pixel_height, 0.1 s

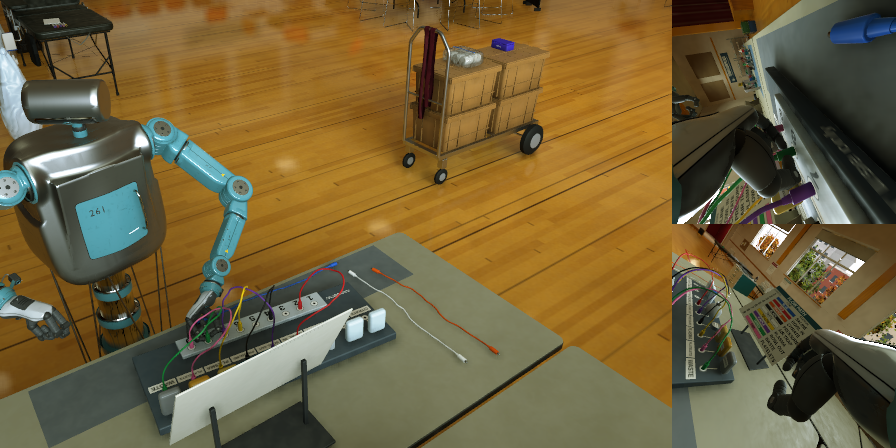R -640 951 1008, 36 93 -11, 89 -37 -27, 9, tips 17 30 106, 18 64 108, 7 43 74. L -367 1191 1265, 45 56 -70, 84 -1 54, 6, tips 18 -31 106, 18 -59 109, 7 -45 63. Base. Camera 1244, 0 53 85, 100 0 0

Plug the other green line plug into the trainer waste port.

R058339292500500500501t500500500i500500500m500500500 L207339053500500500499t500499500i500497499m500501502 B500500500
